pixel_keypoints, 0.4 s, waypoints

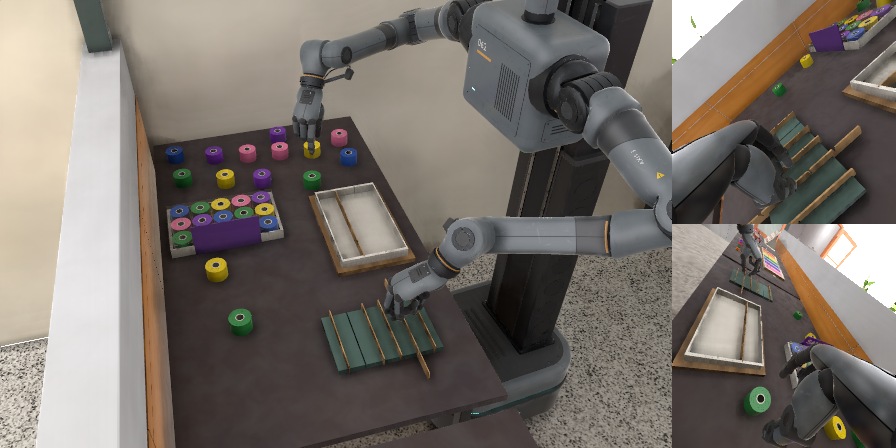R -62 -221 1605, 1 76 65, -30 63 -72, 41, tips 17 7 124, 27 85 125, 6 44 75, -13 40 67. L 143 175 1236, 1 77 64, 98 -12 12, 13, tips 16 -32 123, 25 -62 125, 6 -62 125, -13 -40 67. Base. Camera 997, -1 -76 -65

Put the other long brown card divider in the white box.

R474314500479366498472382502t500500500i500500500m500500499r500500499 L573566497579627498561631497t500499500i500500500m500500500r500500500 B500500500
